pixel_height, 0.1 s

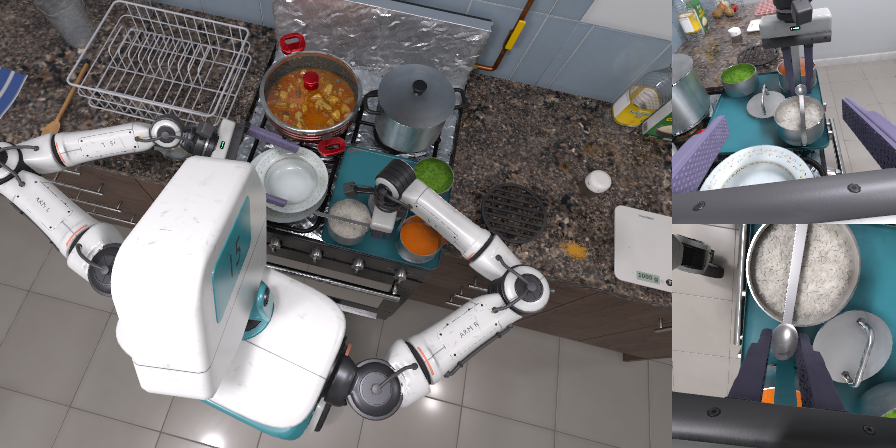R 140 986 381, 0 100 0, 25 0 97, 27. L -80 852 453, 90 41 -15, -16 0 -99, 128. Base. Camera 1093, 3 93 37, 100 -4 0

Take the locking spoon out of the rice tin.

R378224126500500500473
